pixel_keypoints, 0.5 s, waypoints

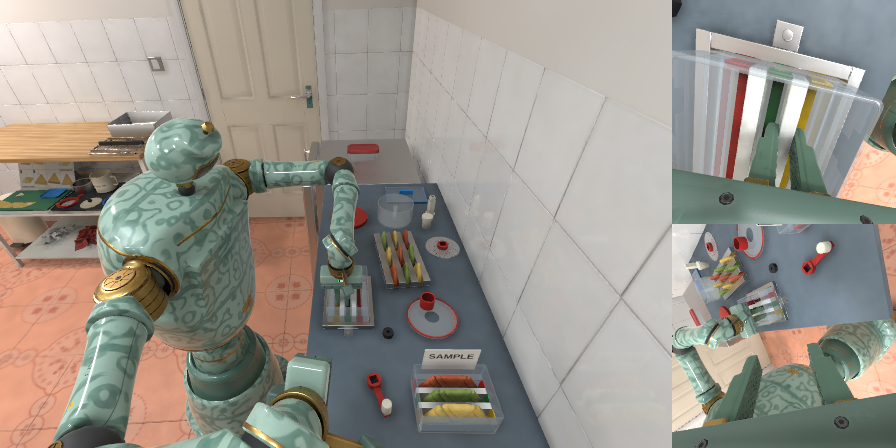R -22 233 498, 14 15 98, -11 98 -13, 46. L 19 220 971, 4 80 60, -100 1 5, 13. Base. Camera 790, -4 -80 -59

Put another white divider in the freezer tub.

R465786499488701499481770500 L504567502498613501514612500
